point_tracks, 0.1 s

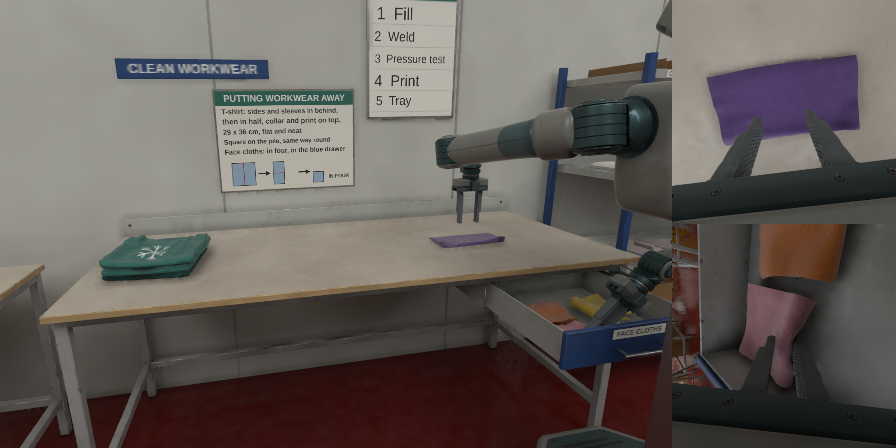R 748 310 1190, -67 74 4, 71 63 32, 26. L 528 -18 1642, 1 97 24, 98 -6 19, 62. Base. Camera 1285, -2 -97 -24
0: (621.7, 299.6, 1.185)
1: (588.7, 325.5, 1.183)
2: (596.7, 334.1, 1.197)
10: (468.8, 188.9, 1.613)
11: (476.2, 218.0, 1.649)
12: (457.5, 219.2, 1.634)
base: (0.000, 0.000, 0.000)

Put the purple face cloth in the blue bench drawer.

0: (628.1, 292.2, 1.186)
1: (595.1, 317.9, 1.183)
2: (603.1, 326.7, 1.197)
10: (468.5, 189.7, 1.613)
11: (476.0, 218.7, 1.651)
12: (457.5, 220.1, 1.634)
